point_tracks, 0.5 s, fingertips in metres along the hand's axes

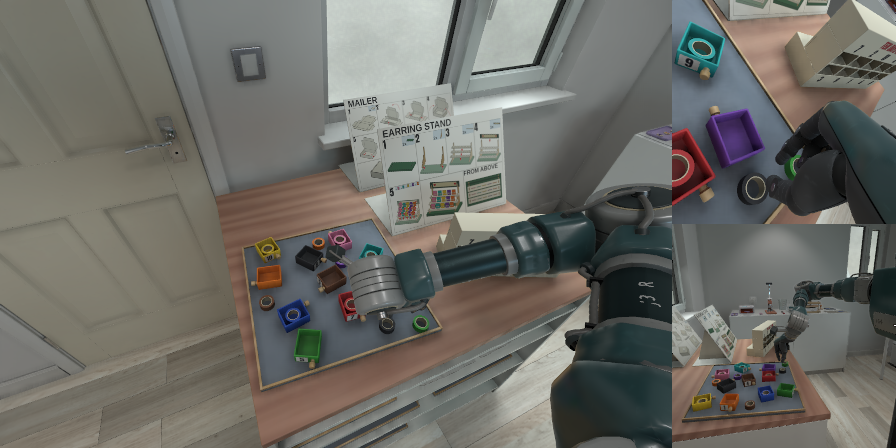R 120 174 614, 1 74 67, 71 -48 52, 5, tips 15 33 124, 15 61 126, 7 44 74, -10 40 66, -22 39 60. Base. Head -23 42. Camera 1431, 0 -74 -67
0: (401.6, 270.5, 0.533)
1: (389.5, 310.8, 0.608)
2: (396.7, 303.4, 0.620)
3 thumb: (0.015, 0.033, 0.124)
4 index: (0.015, 0.061, 0.126)
5 middle: (0.007, 0.044, 0.074)
6 ring: (-0.010, 0.040, 0.066)
7 little: (-0.022, 0.039, 0.060)
base: (0.000, 0.000, 0.000)
head: (-0.395, 0.738)

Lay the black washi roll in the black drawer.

0: (398.6, 283.1, 0.560)
1: (388.0, 319.5, 0.636)
2: (393.6, 313.5, 0.646)
3 thumb: (0.015, 0.037, 0.124)
4 index: (0.016, 0.055, 0.126)
6 ring: (-0.010, 0.041, 0.065)
7 little: (-0.021, 0.039, 0.059)
